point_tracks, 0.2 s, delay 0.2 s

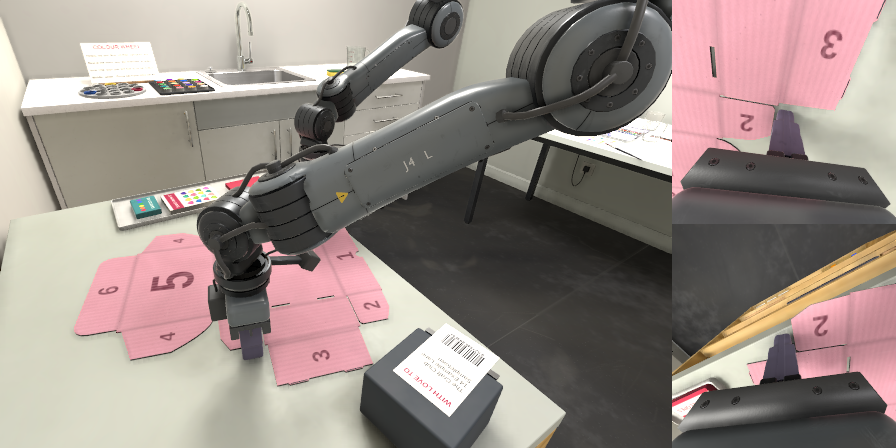R -53 -40 902, -4 86 51, 28 50 -82, 0. L -120 178 530, -4 86 51, 29 50 -82, 0. Base. Camera 441, 4 -86 -51
0: (313.6, 160.0, 0.841)
1: (312.3, 204.6, 0.910)
2: (314.2, 208.5, 0.894)
10: (243.7, 282.1, 0.469)
11: (252.0, 352.7, 0.522)
12: (250.5, 341.9, 0.539)
base: (0.000, 0.000, 0.000)

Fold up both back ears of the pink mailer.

0: (309.9, 161.7, 0.828)
1: (309.0, 206.8, 0.898)
2: (310.8, 210.7, 0.882)
10: (236.9, 282.2, 0.467)
11: (245.7, 353.0, 0.520)
12: (244.8, 342.1, 0.537)
